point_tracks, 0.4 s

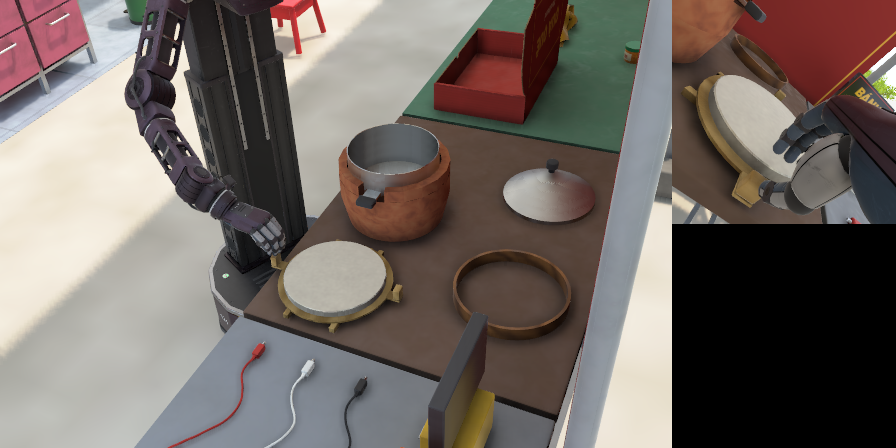R -130 45 1481, 42 80 43, 79 -9 -61, 26, tips 12 20 104, 18 59 105, 3 59 105, -10 59 102, -23 61 91. Base. Camera 1015, -9 -77 -63
0: (244.4, 197.2, 1.430)
1: (263.7, 245.6, 1.495)
2: (280.2, 244.1, 1.467)
3: (0.012, 0.020, 0.104)
4: (0.018, 0.059, 0.105)
5: (0.003, 0.059, 0.105)
6: (-0.010, 0.059, 0.102)
7: (-0.023, 0.061, 0.091)
base: (0.000, 0.000, 0.000)

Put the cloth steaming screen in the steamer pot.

0: (247.9, 209.7, 1.449)
1: (266.2, 257.0, 1.514)
2: (282.6, 255.9, 1.487)
